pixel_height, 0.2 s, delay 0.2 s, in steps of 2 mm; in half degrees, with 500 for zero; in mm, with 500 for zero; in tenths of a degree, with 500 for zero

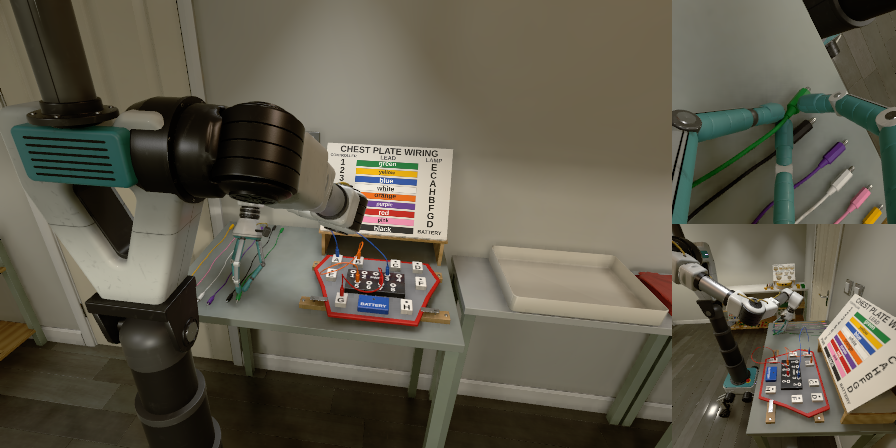R -265 663 870, -9 87 -49, -92 -26 -29, 10, tips 0 -6 200, 17 10 201, -6 4 200. Base. Camera 1549, 1 46 89, 100 -2 0

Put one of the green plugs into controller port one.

R241287443500500500492t500500500i490494499m500500500 B500500500
